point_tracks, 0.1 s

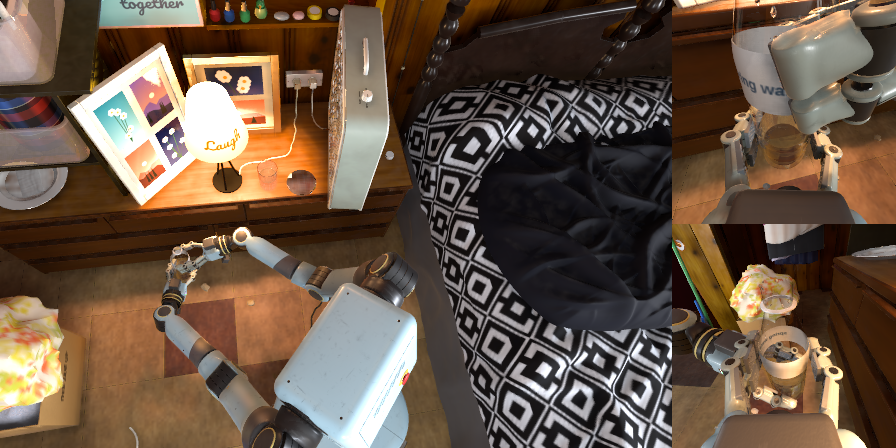R -533 121 1429, -95 31 -5, -30 -82 48, 58. L -544 149 1509, -2 -66 75, 98 15 15, 58. Camera 1942, 10 -42 -90
0: (212.0, 247.5, 1.435)
1: (179.4, 268.8, 1.410)
2: (176.7, 248.8, 1.448)
10: (174.4, 290.7, 1.419)
11: (194.6, 266.0, 1.515)
12: (172.2, 263.2, 1.503)

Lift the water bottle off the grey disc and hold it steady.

0: (212.3, 247.5, 1.436)
1: (180.1, 272.6, 1.404)
2: (176.5, 245.1, 1.456)
10: (174.3, 290.7, 1.419)
11: (193.8, 265.9, 1.514)
12: (172.9, 263.3, 1.504)
